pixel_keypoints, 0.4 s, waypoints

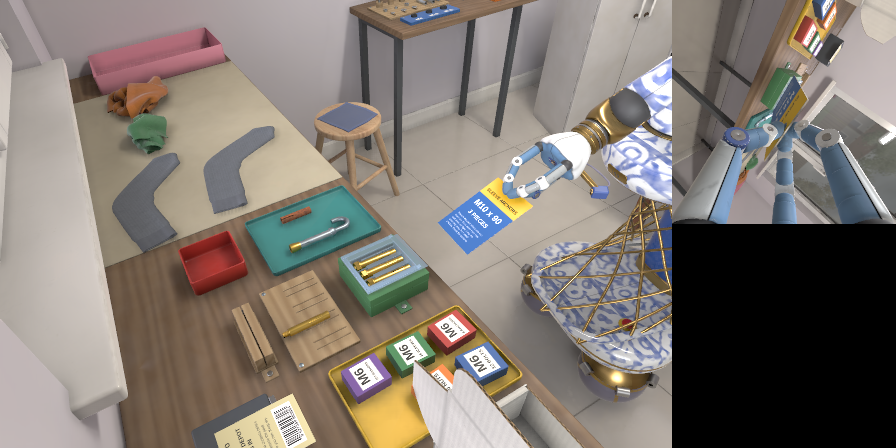R 321 -58 837, -80 59 6, -45 -53 -72, 0, tips 0 -7 145, 5 4 145, -5 4 146. Base. Camera 675, -8 -74 -66

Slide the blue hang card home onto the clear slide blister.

R708438573655491560656456528t500527480i468481466m533480467 B500500500
